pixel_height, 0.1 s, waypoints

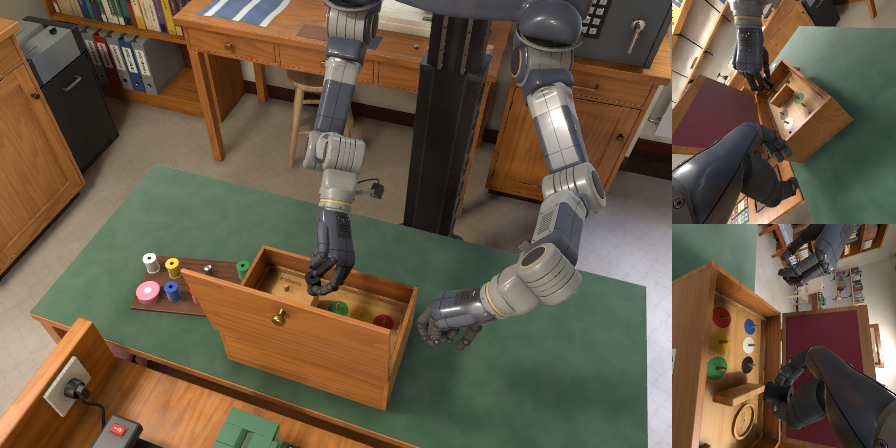R -48 845 615, -54 80 -26, 43 -1 -90, 22, tips 16 27 124, 24 63 126, 7 65 125, -10 43 56, -22 42 51. L 178 853 493, -7 98 -19, 93 0 -35, 30, tips 15 -24 124, 24 -70 126, 6 -69 125, -10 -40 66, -22 -39 60. Base. Camera 1040, -1 75 67, 100 2 0

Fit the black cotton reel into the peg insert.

R327314155490489512486t501514497i499492498m500493497r501499501l501499501 L446338187500500500501t500500500m500501500r500500500l500500500 B500500500
